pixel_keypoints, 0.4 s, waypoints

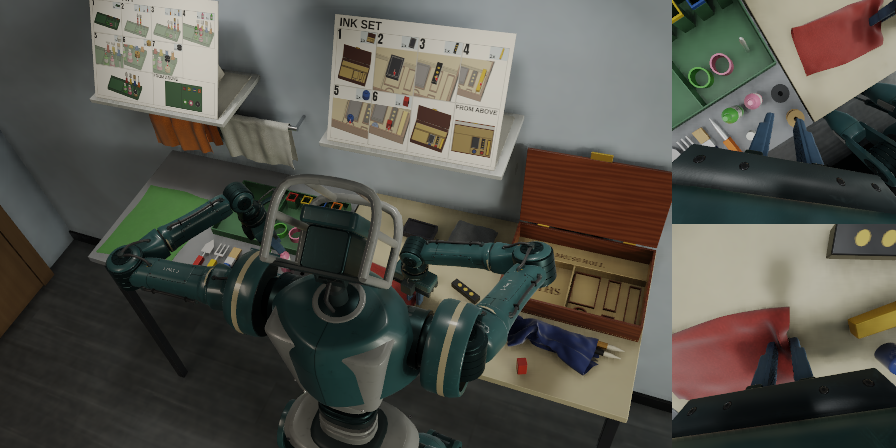R 211 197 1792, 10 62 78, 81 40 -42, 19. L -153 54 1764, 40 57 72, 36 63 -69, 28. Base. Camera 1512, -15 -65 -75

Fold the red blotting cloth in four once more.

R575570502571604501580611503 L420490500 B500500500
